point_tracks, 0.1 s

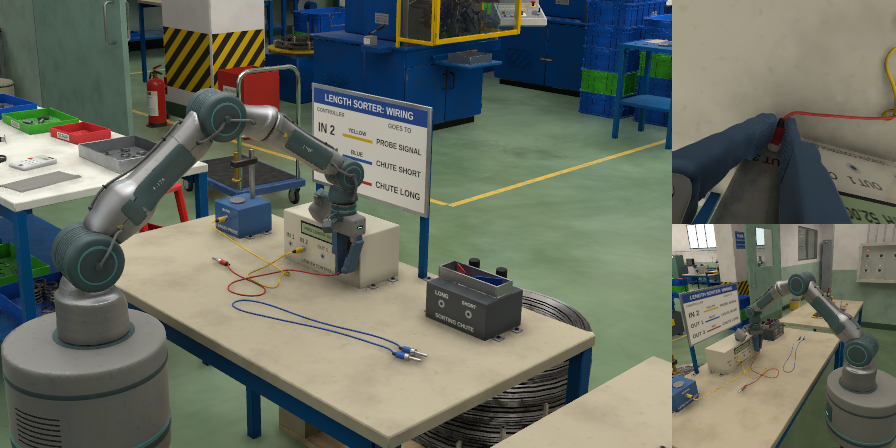R 16 112 2378, -1 95 31, -67 -24 71, 11. Base. Camera 1735, 1 -95 -32
0: (342.2, 222.3, 2.340)
1: (345.7, 269.8, 2.367)
2: (337.3, 266.4, 2.389)
base: (0.000, 0.000, 0.000)

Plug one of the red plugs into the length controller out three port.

0: (342.0, 222.6, 2.340)
1: (346.9, 270.7, 2.363)
2: (335.6, 266.0, 2.393)
